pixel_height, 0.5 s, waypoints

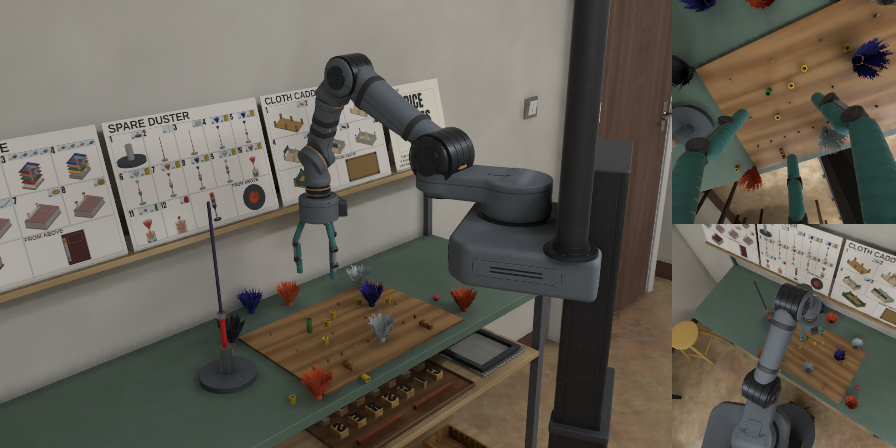R -67 695 1558, -1 100 -2, 47 2 88, 98. Base. Camera 888, -1 35 94, 100 4 0

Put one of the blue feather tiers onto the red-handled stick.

R373269135531489518500 B500500500
